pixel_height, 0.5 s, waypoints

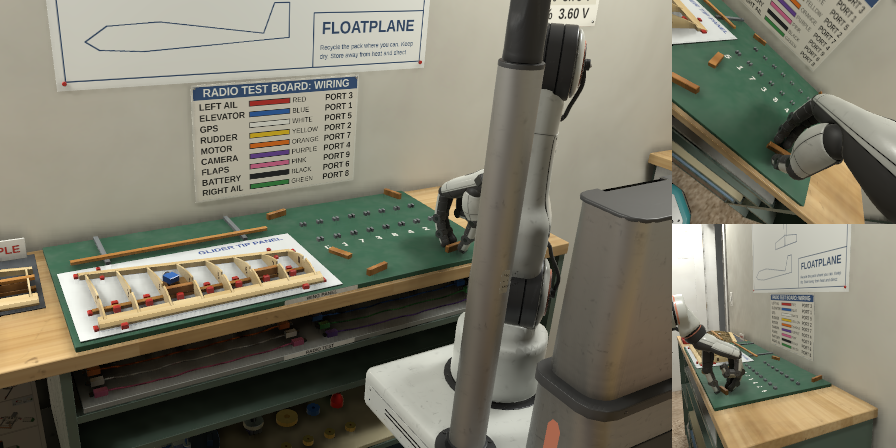R 294 634 1397, -1 100 2, -61 -2 79, 20, tips 21 46 177, 34 87 178, 9 87 178, -14 57 93, -30 55 85. Camera 669, 2 40 92, 100 -4 0

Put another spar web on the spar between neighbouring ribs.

R455240035500500500480t500510500i500489500m500492500r500500500l500500500
